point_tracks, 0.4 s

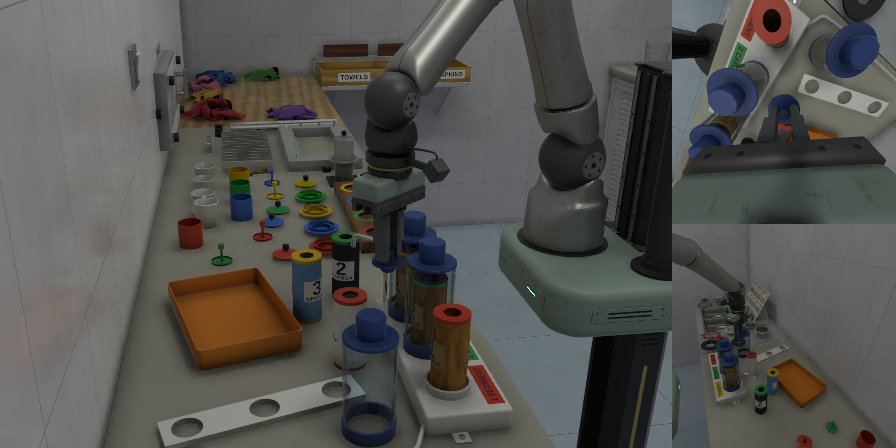R 77 39 1083, 1 93 37, -69 27 -68, 16. Base. Camera 660, 0 -93 -37
0: (388.9, 172.0, 1.039)
1: (394.9, 246.1, 1.095)
2: (379.2, 253.4, 1.071)
base: (0.000, 0.000, 0.000)

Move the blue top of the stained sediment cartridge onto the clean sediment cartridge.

0: (356.4, 181.6, 1.084)
1: (362.6, 253.2, 1.137)
2: (348.8, 258.2, 1.120)
